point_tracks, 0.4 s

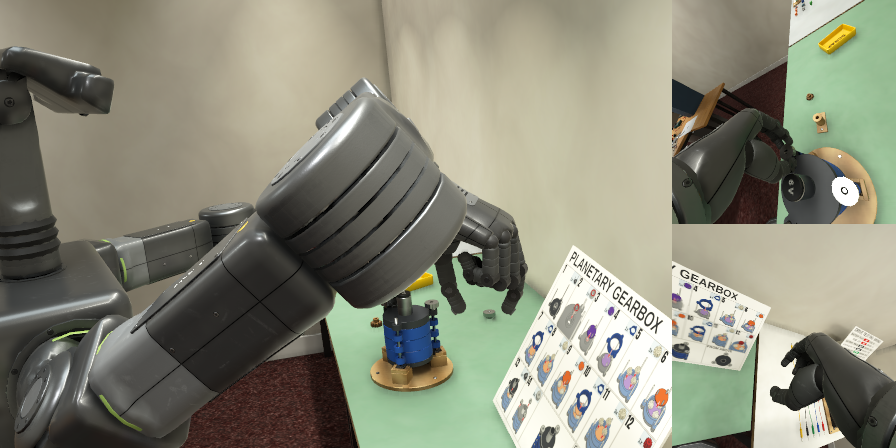R 152 80 734, 12 96 25, 94 -3 -35, 21, tips 15 22 124, 15 72 126, 6 44 74, -10 40 66, -22 39 59. L 99 144 1379, 12 96 25, 51 15 -84, 19, tips 16 -29 124, 24 -62 126, 6 -63 125, -10 -40 63, -21 -39 57. Base. Camera 628, -12 -96 -24
0: (473.2, 187.5, 0.705)
1: (461.9, 300.1, 0.741)
2: (502.3, 300.3, 0.727)
3: (0.015, 0.022, 0.124)
4: (0.015, 0.072, 0.126)
5: (0.006, 0.044, 0.074)
6: (-0.010, 0.040, 0.066)
7: (-0.022, 0.039, 0.059)
10: (379.5, 238.0, 1.349)
11: (391.9, 299.4, 1.362)
12: (380.3, 294.5, 1.395)
13: (0.016, -0.029, 0.124)
14: (0.024, -0.062, 0.126)
15: (0.006, -0.063, 0.125)
16: (-0.010, -0.040, 0.063)
17: (-0.021, -0.039, 0.057)
base: (0.000, 0.000, 0.000)

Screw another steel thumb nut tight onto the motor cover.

0: (471.9, 187.4, 0.706)
1: (460.9, 300.0, 0.742)
2: (501.2, 300.1, 0.728)
3: (0.015, 0.021, 0.124)
4: (0.015, 0.071, 0.126)
7: (-0.021, 0.039, 0.059)
10: (378.9, 238.0, 1.350)
11: (384.7, 299.2, 1.368)
12: (386.6, 294.7, 1.391)
13: (0.016, -0.040, 0.122)
14: (0.023, -0.056, 0.124)
15: (0.006, -0.059, 0.123)
16: (-0.010, -0.040, 0.058)
17: (-0.020, -0.040, 0.054)
